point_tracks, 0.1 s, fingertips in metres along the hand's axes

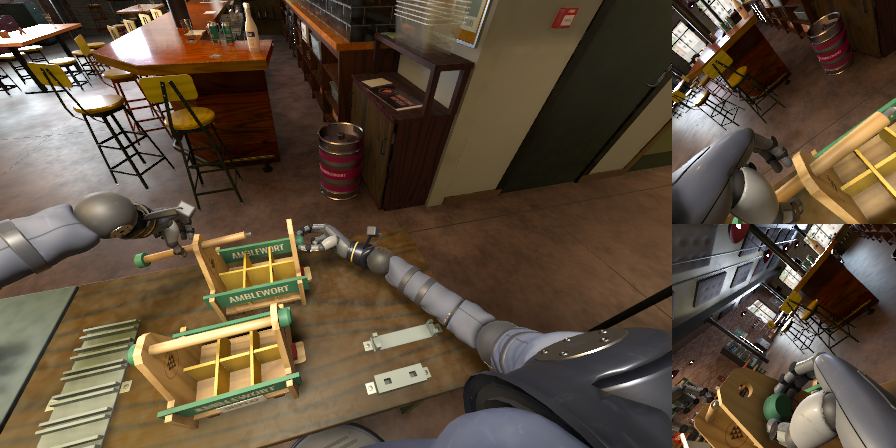R -95 47 692, -97 17 -17, -24 -69 68, 27, tips 15 25 124, 24 67 125, 6 67 125, -10 43 56, -22 42 51. L -363 47 600, -1 70 72, 22 70 -68, 39, tips 15 -20 124, 24 -73 126, 6 -75 125, -10 -40 66, -22 -39 59. Base. Camera 721, 0 -70 -72
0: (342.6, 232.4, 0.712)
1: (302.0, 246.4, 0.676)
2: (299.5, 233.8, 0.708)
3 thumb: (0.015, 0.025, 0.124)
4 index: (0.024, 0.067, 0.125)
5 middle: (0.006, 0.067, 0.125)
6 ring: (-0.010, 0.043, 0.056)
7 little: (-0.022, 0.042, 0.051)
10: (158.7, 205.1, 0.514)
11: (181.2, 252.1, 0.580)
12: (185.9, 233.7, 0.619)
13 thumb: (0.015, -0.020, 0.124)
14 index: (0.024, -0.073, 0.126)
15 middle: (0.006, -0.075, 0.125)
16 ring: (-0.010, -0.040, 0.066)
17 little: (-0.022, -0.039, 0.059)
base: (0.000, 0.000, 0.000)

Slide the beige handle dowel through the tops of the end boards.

0: (342.7, 232.4, 0.712)
1: (301.7, 244.3, 0.681)
2: (300.0, 235.7, 0.702)
3 thumb: (0.016, 0.042, 0.120)
4 index: (0.023, 0.060, 0.123)
5 middle: (0.006, 0.060, 0.122)
6 ring: (-0.011, 0.043, 0.056)
10: (152.9, 191.8, 0.490)
11: (177.3, 241.2, 0.559)
12: (181.8, 224.9, 0.594)
13 thumb: (0.015, -0.027, 0.123)
14 index: (0.023, -0.069, 0.126)
15 middle: (0.006, -0.071, 0.125)
16 ring: (-0.010, -0.040, 0.065)
17 little: (-0.021, -0.039, 0.058)
